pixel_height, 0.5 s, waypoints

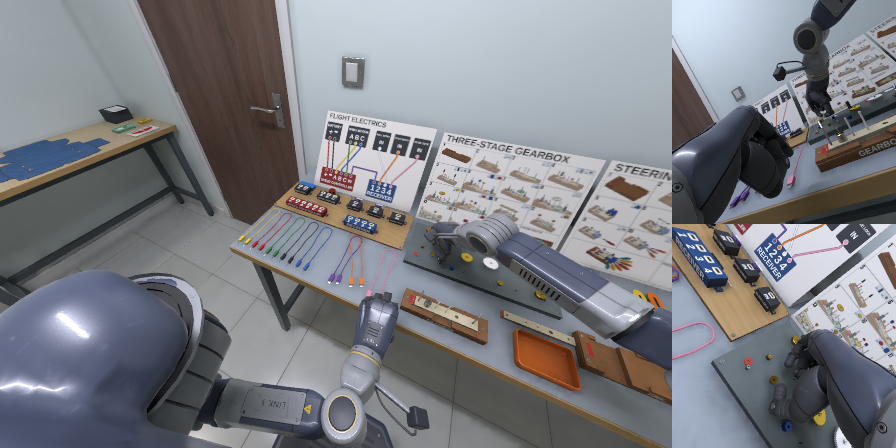R 298 531 424, 0 100 5, 3 -5 100, 14, tips 17 25 107, 17 66 108, 6 43 74, -10 40 66, -21 39 60. L 130 503 233, 39 65 65, -19 75 -63, 0, tips 21 -44 80, 18 -48 125, 6 -43 74, -10 -40 66, -22 -38 60. Base. Camera 573, 0 70 71, 100 0 0

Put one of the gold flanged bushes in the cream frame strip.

R433251031500500500494t500505499i501495499m500500498r500500499l500501499 L391306070t501499501i499499501m500500501r500500500l500500501 B500500500
